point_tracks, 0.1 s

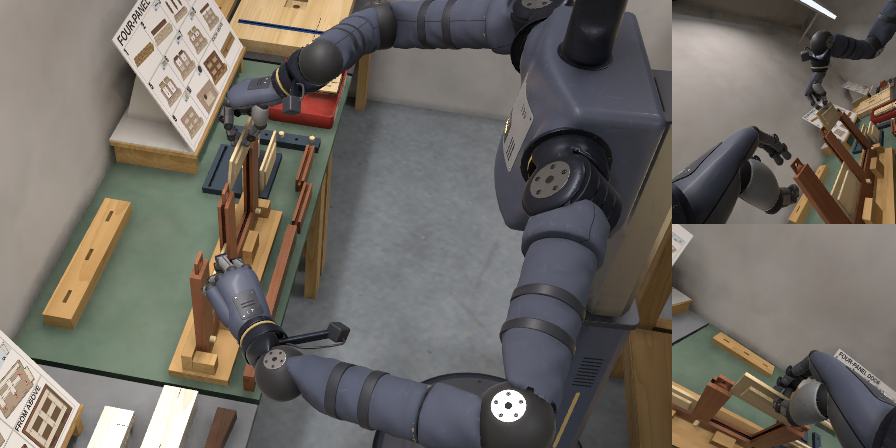R -169 -152 1529, -22 68 70, -95 -30 0, 1, tips 15 37 124, 24 53 126, 6 54 125, -10 43 56, -22 42 51. L -159 98 1319, -37 3 93, 28 96 9, 35, tips 15 -22 125, 24 -72 126, 6 -72 125, -9 -40 66, -21 -39 60. Camera 2125, 5 -70 -71
0: (249.4, 83.1, 1.446)
1: (245.2, 139.0, 1.529)
2: (233.8, 135.4, 1.529)
3: (0.015, 0.037, 0.124)
4: (0.024, 0.053, 0.126)
5: (0.006, 0.054, 0.125)
6: (-0.010, 0.043, 0.056)
7: (-0.022, 0.042, 0.051)
10: (252.8, 291.0, 1.208)
11: (235.8, 304.4, 1.322)
12: (225.2, 270.3, 1.317)
13: (0.015, -0.022, 0.125)
14: (0.024, -0.072, 0.126)
15: (0.006, -0.072, 0.125)
16: (-0.009, -0.040, 0.066)
17: (-0.021, -0.039, 0.060)

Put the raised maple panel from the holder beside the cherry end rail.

0: (243.1, 82.5, 1.447)
1: (241.9, 139.1, 1.530)
2: (230.9, 136.0, 1.531)
3: (0.016, 0.048, 0.121)
4: (0.023, 0.048, 0.123)
5: (0.005, 0.048, 0.122)
10: (252.9, 291.0, 1.208)
11: (235.9, 304.4, 1.322)
12: (225.3, 270.2, 1.317)
14: (0.024, -0.071, 0.126)
15: (0.006, -0.071, 0.125)
16: (-0.010, -0.040, 0.066)
